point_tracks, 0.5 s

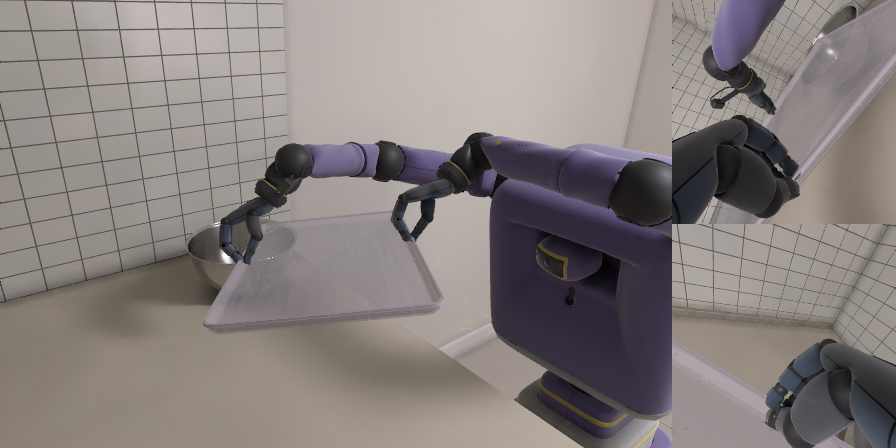R -176 61 917, 1 100 -1, -100 1 1, 0, tips 18 29 104, 26 41 105, 7 41 105. L 139 20 935, -19 98 0, 98 19 3, 0, tips 17 -34 105, 26 -46 106, 7 -46 106. Camera 597, -1 -93 -38
0: (239.2, 191.1, 0.917)
1: (245.2, 256.2, 0.917)
2: (234.3, 256.3, 0.917)
3: (0.018, 0.029, 0.104)
4: (0.026, 0.041, 0.105)
5: (0.007, 0.041, 0.105)
10: (421.4, 171.0, 0.935)
11: (414.4, 234.7, 0.936)
12: (404.0, 232.7, 0.935)
13: (0.017, -0.034, 0.105)
14: (0.026, -0.046, 0.106)
15: (0.007, -0.046, 0.106)

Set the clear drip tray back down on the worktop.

0: (243.9, 203.2, 0.912)
1: (246.0, 267.9, 0.925)
2: (235.4, 267.0, 0.926)
3: (0.021, 0.057, 0.091)
4: (0.026, 0.018, 0.086)
5: (0.007, 0.027, 0.095)
10: (425.8, 200.3, 0.914)
11: (415.5, 264.1, 0.929)
12: (404.9, 261.7, 0.929)
13: (0.021, -0.063, 0.089)
14: (0.026, -0.021, 0.086)
15: (0.007, -0.033, 0.098)
